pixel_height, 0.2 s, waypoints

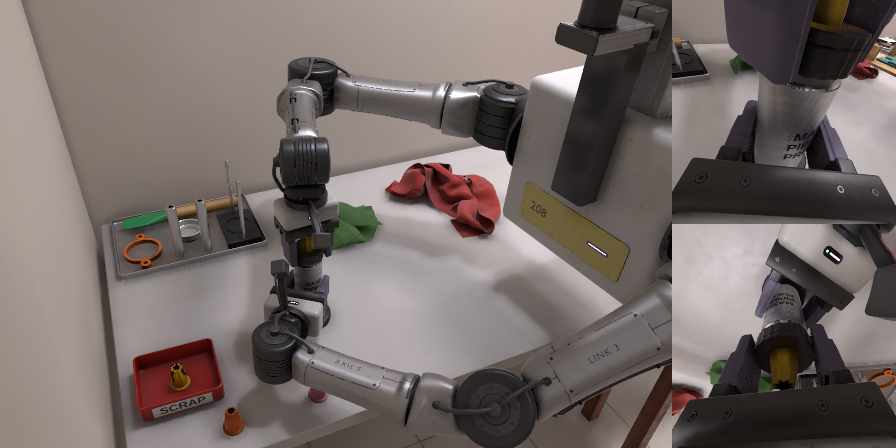R -45 584 733, 0 100 0, -90 0 -44, 52. L -45 663 735, 25 7 97, 97 0 -25, 49. Base. Camera 742, 0 58 81, 100 -1 0

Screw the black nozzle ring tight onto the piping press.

R307249158500500500515 L308283079500500500490 B500500500
